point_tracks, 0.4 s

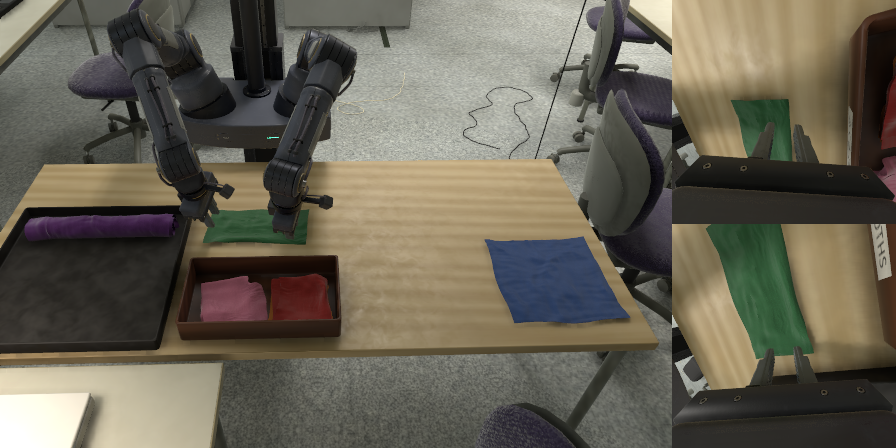R -307 -18 1295, 10 49 86, -20 86 -47, 27. L -107 10 1269, -1 47 88, -21 86 -46, 27. Base. Camera 927, 1 -74 -67
0: (194.8, 189.2, 1.191)
1: (213.9, 207.7, 1.306)
2: (208.0, 224.0, 1.284)
10: (287.0, 202.4, 1.162)
11: (288.3, 235.8, 1.258)
12: (293.1, 218.9, 1.279)
base: (0.000, 0.000, 0.000)

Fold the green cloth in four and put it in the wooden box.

0: (201.1, 172.3, 1.226)
1: (224.6, 197.3, 1.331)
2: (214.5, 211.3, 1.309)
10: (278.4, 198.5, 1.159)
11: (278.0, 234.2, 1.250)
12: (288.0, 219.4, 1.272)
